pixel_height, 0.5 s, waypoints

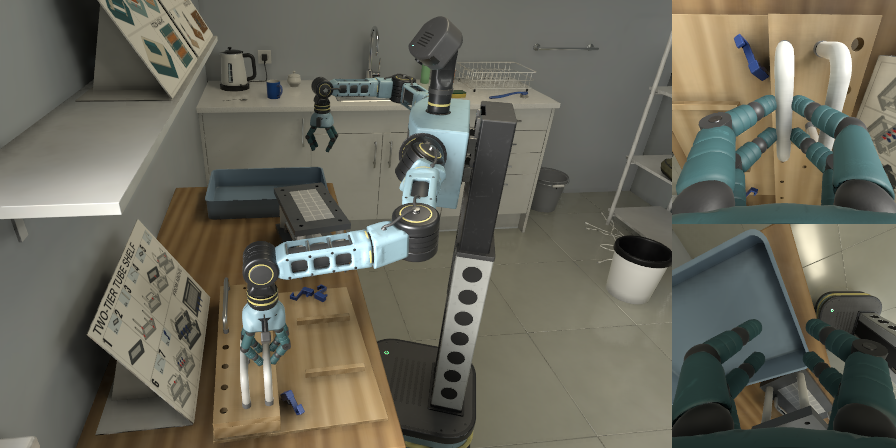R -39 644 1741, 0 100 0, 97 0 -24, 39, tips 18 -28 131, 19 28 131, -19 27 131, -19 -28 131. L -128 726 738, 0 100 0, -98 0 -17, 10, tips 19 13 130, 19 -13 131, -19 -13 131, -19 13 131. Base. Camera 859, 1 49 87, 100 -2 0

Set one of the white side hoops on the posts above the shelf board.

R321145214500500500501i500500500m500500500r500500500 L264342160500500500490t500486494i500522488m500524488r500476487 B500500500
